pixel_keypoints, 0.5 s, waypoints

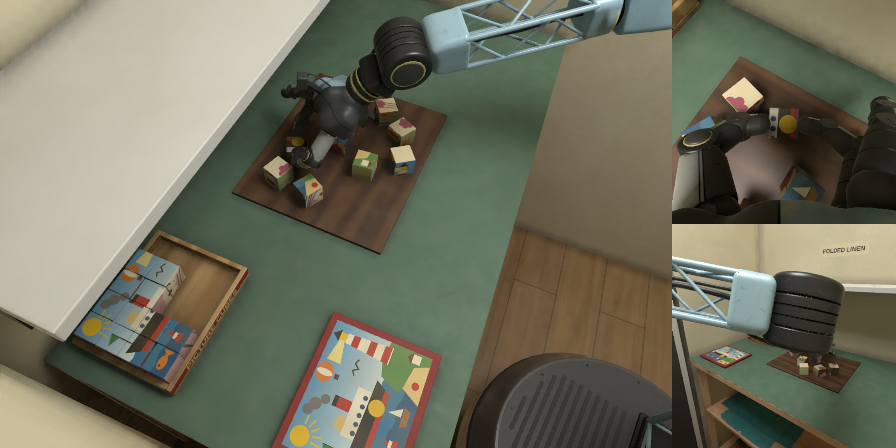R -78 -156 916, -66 40 64, -1 -86 51, 32, tips 0 -29 157, 30 115 165, 0 27 159, -30 115 165. Camera 738, 1 -54 -84

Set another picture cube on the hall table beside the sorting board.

R500321489459384494460362486t500501500i500499501m500497499r500496502
